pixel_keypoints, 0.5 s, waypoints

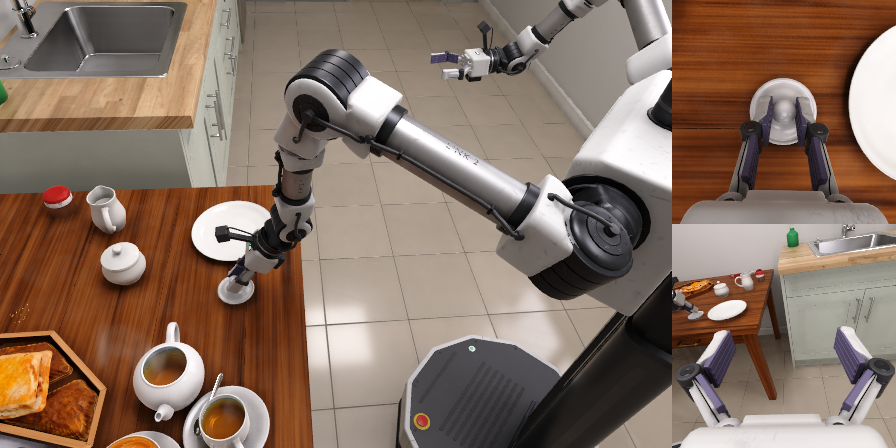R 268 -421 1257, -99 12 -7, -13 -65 75, 96. L -215 119 1003, -60 59 54, -8 -72 69, 23. Camera 1610, 4 -69 -72

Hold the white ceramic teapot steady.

R641258500605278500592252500 L386540488359580481358592496
